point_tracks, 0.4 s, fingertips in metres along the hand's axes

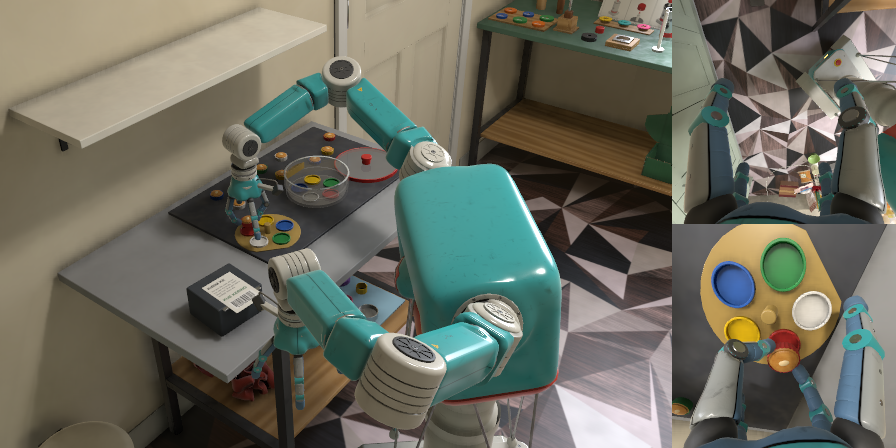R -216 -13 1817, 0 81 58, -93 22 -30, 31, tips 0 -22 123, 81 0 119, 0 23 123, -81 0 119. L -64 252 1271, 0 82 58, -8 -58 81, 126, tips 0 73 123, 73 0 123, 0 -73 123, -73 0 123. Base. Camera 1081, 0 -82 -57
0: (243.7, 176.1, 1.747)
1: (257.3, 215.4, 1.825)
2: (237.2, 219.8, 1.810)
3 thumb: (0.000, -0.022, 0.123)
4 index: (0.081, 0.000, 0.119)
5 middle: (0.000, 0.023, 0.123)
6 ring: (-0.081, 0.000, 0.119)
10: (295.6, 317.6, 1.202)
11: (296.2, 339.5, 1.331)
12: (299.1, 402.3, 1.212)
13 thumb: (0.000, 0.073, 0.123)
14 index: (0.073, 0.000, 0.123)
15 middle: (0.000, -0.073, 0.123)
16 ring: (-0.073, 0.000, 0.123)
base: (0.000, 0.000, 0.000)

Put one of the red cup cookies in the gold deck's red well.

0: (244.3, 183.3, 1.759)
1: (254.9, 222.5, 1.835)
2: (240.7, 225.7, 1.824)
3 thumb: (0.000, -0.018, 0.122)
4 index: (0.082, 0.000, 0.119)
5 middle: (0.000, 0.018, 0.121)
10: (295.6, 317.7, 1.202)
11: (296.2, 339.6, 1.331)
12: (299.1, 402.3, 1.212)
